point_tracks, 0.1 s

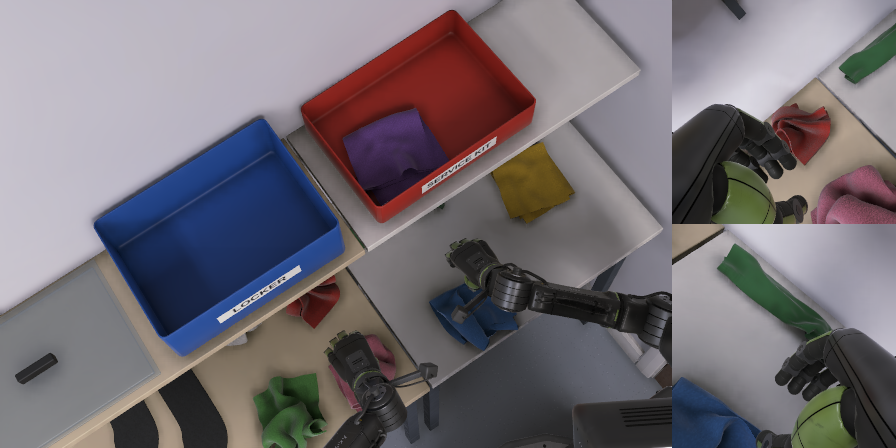R 262 102 1950, 4 28 96, -54 -80 26, 42, tips 15 18 125, 21 76 125, 4 75 125, -12 76 122, -28 77 109. L 43 251 1809, -1 20 98, 47 87 -17, 23, tips 15 -28 124, 21 -66 125, 4 -66 125, -12 -66 122, -28 -68 109. Base. Camera 1932, -10 -37 -92
0: (467.8, 258.2, 1.835)
1: (471.2, 285.0, 1.942)
2: (453.9, 260.3, 1.958)
3: (0.015, 0.018, 0.125)
4: (0.021, 0.076, 0.125)
5: (0.004, 0.075, 0.125)
6: (-0.012, 0.076, 0.122)
7: (-0.028, 0.077, 0.109)
10: (359.7, 350.4, 1.691)
11: (363.0, 364.6, 1.805)
12: (352.3, 344.4, 1.813)
13: (0.015, -0.028, 0.124)
14: (0.021, -0.066, 0.125)
15: (0.004, -0.066, 0.125)
16: (-0.012, -0.066, 0.122)
17: (-0.028, -0.068, 0.109)
base: (0.000, 0.000, 0.000)

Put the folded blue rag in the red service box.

0: (478.7, 249.3, 1.824)
1: (481.8, 276.9, 1.930)
2: (464.3, 252.5, 1.947)
4: (0.020, 0.076, 0.125)
10: (359.8, 350.4, 1.691)
11: (363.1, 364.5, 1.805)
12: (352.4, 344.4, 1.812)
13: (0.015, -0.027, 0.124)
14: (0.021, -0.067, 0.125)
